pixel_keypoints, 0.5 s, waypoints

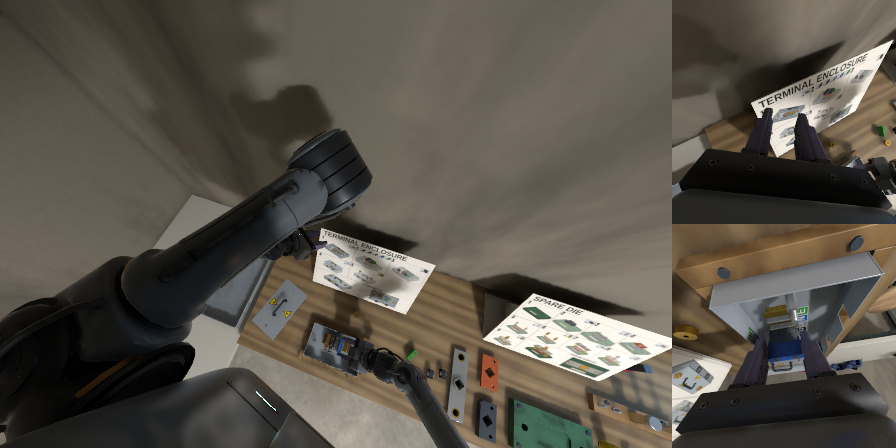R 30 468 852, -59 14 79, -34 85 -40, 45. L -55 51 728, 55 -1 83, 56 74 -36, 32. Base. Camera 1018, 0 -43 -90

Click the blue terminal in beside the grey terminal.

R528697494510670494505693500 L456526501486531500478513500 B500500500
